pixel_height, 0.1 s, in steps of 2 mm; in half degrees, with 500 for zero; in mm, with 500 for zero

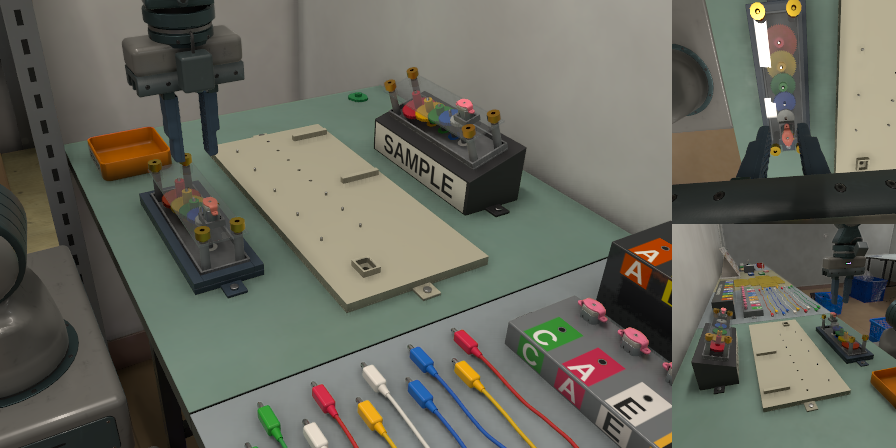R -152 319 671, 0 100 0, 88 0 48, 26. Camera 1275, 1 53 85, 100 -1 0

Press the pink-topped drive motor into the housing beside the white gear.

R174116487500500500528
